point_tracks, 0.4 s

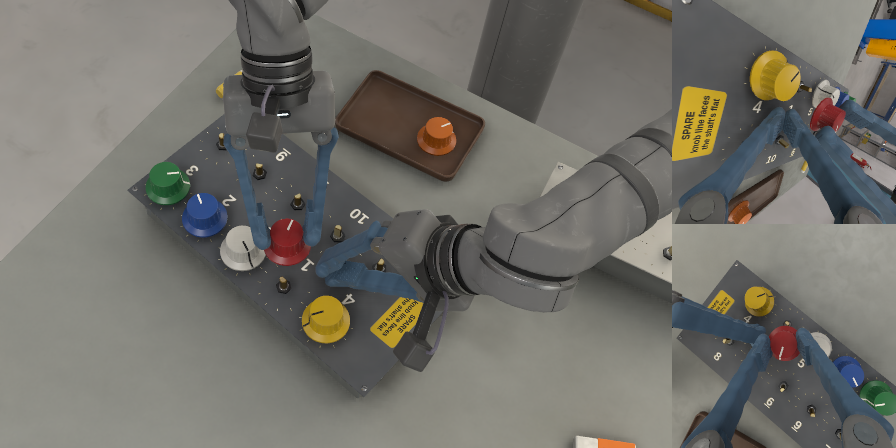R -51 5 810, 1 83 55, -99 7 -8, 33. L -2 46 843, -65 8 76, -61 -65 -46, 0. Camera 815, 3 -51 -86
0: (279.3, 121.3, 0.744)
1: (311.3, 226.0, 0.812)
2: (259.4, 229.6, 0.808)
10: (415.6, 261.6, 0.752)
11: (327.7, 260.3, 0.838)
12: (339.2, 272.1, 0.847)

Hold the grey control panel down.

0: (248.0, 89.1, 0.769)
1: (297.0, 174.4, 0.850)
2: (284.6, 186.3, 0.842)
10: (389.4, 254.0, 0.771)
11: (306.0, 253.7, 0.857)
12: (317.4, 265.3, 0.866)
